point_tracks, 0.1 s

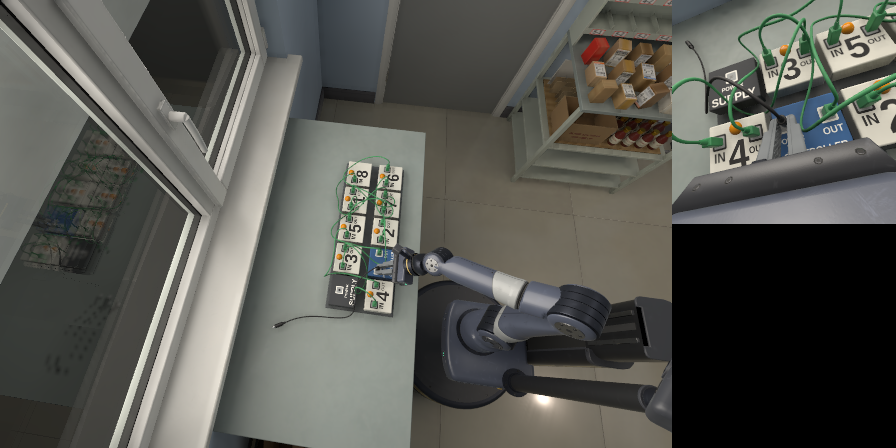R 150 152 1118, -64 20 74, 15 -91 38, 12. Base. Camera 1935, -1 -38 -93
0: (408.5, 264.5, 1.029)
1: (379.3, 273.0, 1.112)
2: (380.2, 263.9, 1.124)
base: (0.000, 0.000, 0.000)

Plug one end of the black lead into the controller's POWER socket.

0: (407.6, 265.4, 1.039)
1: (379.2, 272.3, 1.125)
2: (379.7, 266.6, 1.133)
